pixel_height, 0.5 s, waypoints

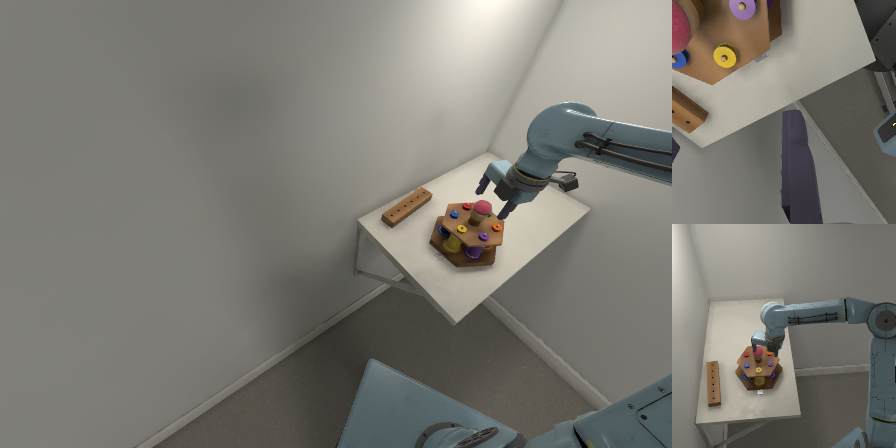R 367 417 390, 0 100 0, 24 0 -97, 72. Base. Camera 656, 0 76 65, 100 0 0

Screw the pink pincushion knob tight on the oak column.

done
